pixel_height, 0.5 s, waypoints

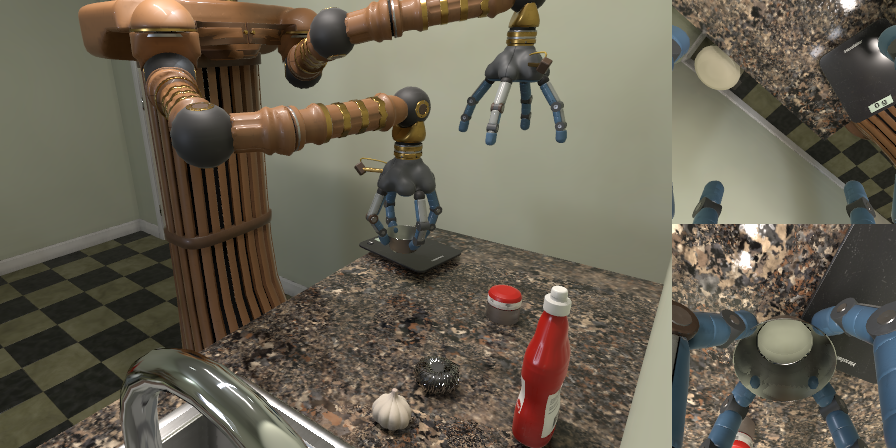R 149 400 944, 0 100 0, 94 1 34, 72, tips 0 -45 178, 46 0 178, 0 47 179, -46 0 178. L 393 184 1037, 0 100 0, -63 0 -78, 195, tips 0 110 179, 110 0 179, 0 -110 179, -110 0 179. Camera 505, 0 37 93, 100 1 0

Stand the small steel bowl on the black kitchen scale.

R410222090501500500485t500508498i489500496m500488496r511500496 L508129321500500500500
